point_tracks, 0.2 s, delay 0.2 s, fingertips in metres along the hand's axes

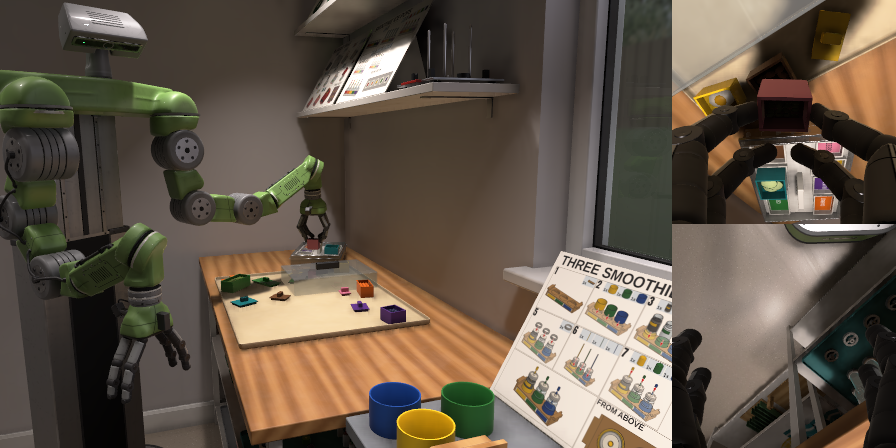R -354 293 992, 1 99 16, 47 -15 87, 126, tips 18 -74 147, 18 74 147, -18 74 147, -18 -74 147. L -77 48 1872, 3 95 32, -98 -4 21, 35, tips 19 25 147, 18 -26 147, -18 -13 144, -18 14 144. Base. Camera 480, -1 -99 -16
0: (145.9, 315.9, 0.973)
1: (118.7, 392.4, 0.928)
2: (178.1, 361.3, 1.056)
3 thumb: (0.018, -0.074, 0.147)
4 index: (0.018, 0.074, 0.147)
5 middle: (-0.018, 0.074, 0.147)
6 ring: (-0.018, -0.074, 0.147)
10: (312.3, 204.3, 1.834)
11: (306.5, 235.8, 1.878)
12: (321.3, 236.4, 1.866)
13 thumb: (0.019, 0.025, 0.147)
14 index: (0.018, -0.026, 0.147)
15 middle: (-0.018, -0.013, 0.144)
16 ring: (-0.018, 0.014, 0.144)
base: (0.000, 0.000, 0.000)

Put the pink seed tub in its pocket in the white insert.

0: (145.8, 316.0, 0.972)
1: (118.7, 392.4, 0.928)
2: (178.1, 361.4, 1.056)
10: (304.6, 204.6, 1.931)
11: (300.7, 234.6, 1.973)
12: (311.1, 234.9, 1.967)
13 thumb: (0.019, 0.014, 0.143)
14 index: (0.018, -0.009, 0.142)
15 middle: (-0.018, -0.009, 0.142)
16 ring: (-0.018, 0.010, 0.142)
